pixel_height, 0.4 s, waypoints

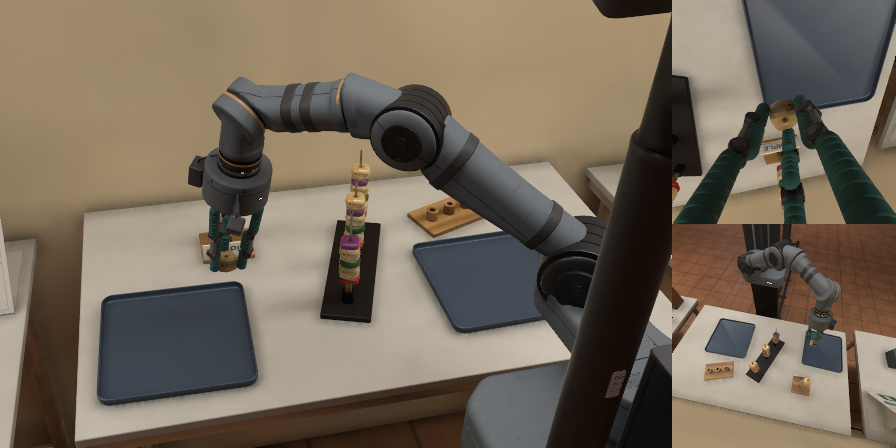R -161 794 1007, -16 98 14, -67 0 -74, 35. Base. Camera 939, 1 58 81, 100 -2 0

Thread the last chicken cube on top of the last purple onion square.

R276222196499522499494
